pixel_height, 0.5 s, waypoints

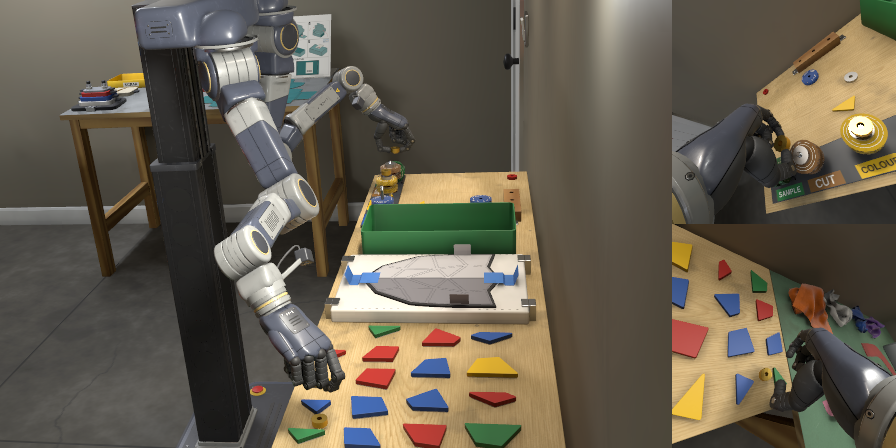R -92 702 1068, 0 100 0, 73 0 -69, 24, tips 16 20 106, 17 74 108, 6 44 74, -10 40 66, -22 39 60. L 108 660 2106, 1 100 1, -100 1 6, 10, tips 18 -29 106, 18 -64 108, 6 -44 65, -10 -41 58, -22 -41 53. Base. Camera 775, -3 38 93, 100 8 0

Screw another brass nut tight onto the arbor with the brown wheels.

R313386072500500500501t500500501i500500500m500500500l500500500 L389158103500500501496t500499499i500504498m500500500r501500501l500500500 B500500500
